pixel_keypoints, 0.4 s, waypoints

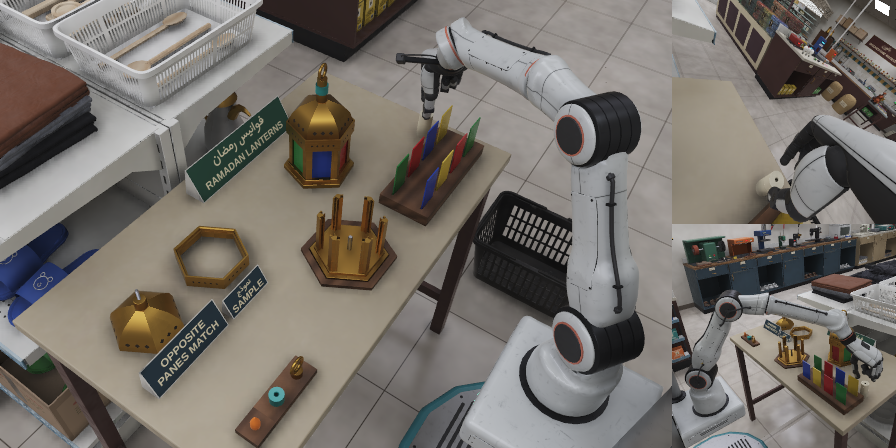R 224 -299 1551, -5 66 75, 5 -75 66, 25, tips 21 34 177, 22 99 178, 9 62 105, -14 57 94, -30 56 84. Base. Camera 1059, 5 -66 -75

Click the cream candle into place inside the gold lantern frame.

R598273514590340515589325512t500503500i499497500m500500500r500500500l500500500 B500500500
